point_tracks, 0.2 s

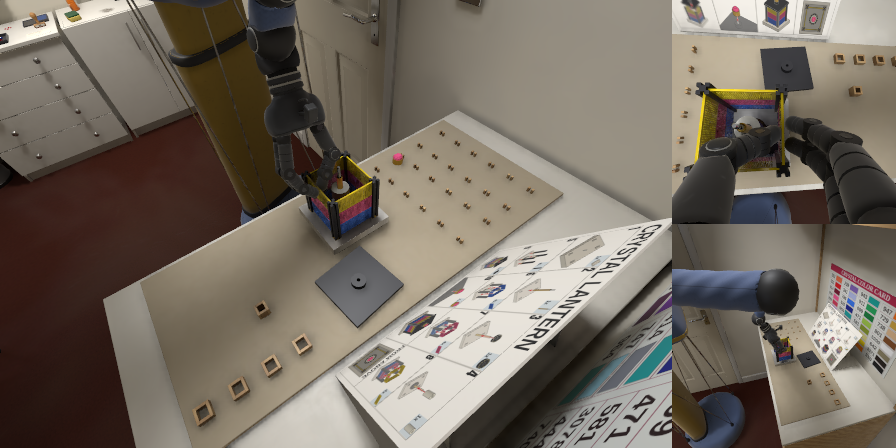R -43 -79 635, 23 87 44, -87 39 -30, 3, tips 0 -14 176, 15 11 178, -15 12 177. Base. Camera 1472, -7 -61 -79
0: (296.1, 123.4, 0.582)
1: (318.6, 181.6, 0.639)
2: (308.2, 185.7, 0.632)
3: (0.000, -0.014, 0.176)
4: (0.015, 0.011, 0.178)
5: (-0.015, 0.012, 0.177)
base: (0.000, 0.000, 0.000)

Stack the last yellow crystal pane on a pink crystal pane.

0: (293.4, 109.8, 0.559)
1: (317.7, 171.2, 0.616)
2: (304.8, 176.1, 0.608)
3: (0.000, -0.017, 0.175)
4: (0.015, 0.016, 0.178)
5: (-0.015, 0.016, 0.177)
